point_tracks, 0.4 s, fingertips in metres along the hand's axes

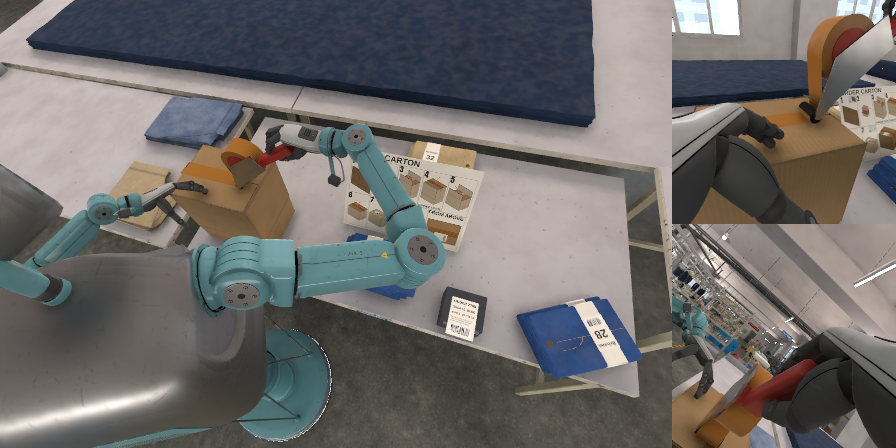R -147 -176 822, -61 21 77, -73 -52 -44, 16, tips 16 32 124, 22 63 125, 2 63 125. L -414 -48 971, 77 44 46, -31 89 -33, 96, tips 15 12 123, 21 -106 124, 4 -106 125. Base. Camera 1850, -11 -49 -87
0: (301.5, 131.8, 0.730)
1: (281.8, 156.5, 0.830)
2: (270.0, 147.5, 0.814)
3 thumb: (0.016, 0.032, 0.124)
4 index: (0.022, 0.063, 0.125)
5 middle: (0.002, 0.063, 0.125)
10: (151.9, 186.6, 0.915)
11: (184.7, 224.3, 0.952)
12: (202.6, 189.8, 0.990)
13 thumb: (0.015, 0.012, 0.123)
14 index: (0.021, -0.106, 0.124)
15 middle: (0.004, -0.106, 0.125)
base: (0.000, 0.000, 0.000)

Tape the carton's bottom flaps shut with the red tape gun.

0: (316.9, 134.2, 0.721)
1: (293.7, 157.8, 0.819)
2: (286.8, 152.7, 0.810)
3 thumb: (0.019, 0.064, 0.110)
4 index: (0.020, 0.042, 0.117)
5 middle: (0.003, 0.053, 0.121)
10: (153.6, 187.3, 0.922)
11: (185.2, 225.4, 0.956)
12: (203.7, 191.6, 0.998)
15 middle: (-0.002, -0.102, 0.126)
